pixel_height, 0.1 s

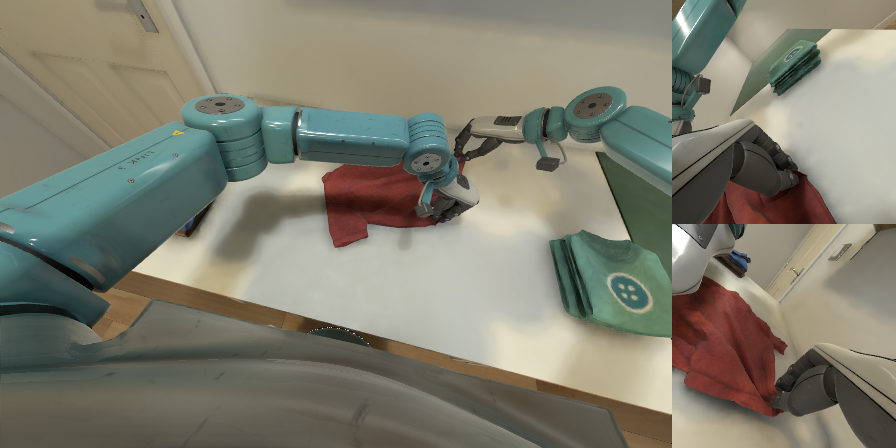R 309 413 411, -16 98 13, -75 -21 63, 0, tips 15 40 125, 21 50 125, 4 48 126. L 238 437 252, 0 100 0, -100 0 -3, 0, tips 14 -37 125, 22 -50 125, 3 -49 125. Base. Head 12 62. Camera 453, 0 88 47, 100 0 0

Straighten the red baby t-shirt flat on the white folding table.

R459154044500500501500t504535482i497478488m502488493 L442216021500500500500t505465482i497524488m502511494 B500500500
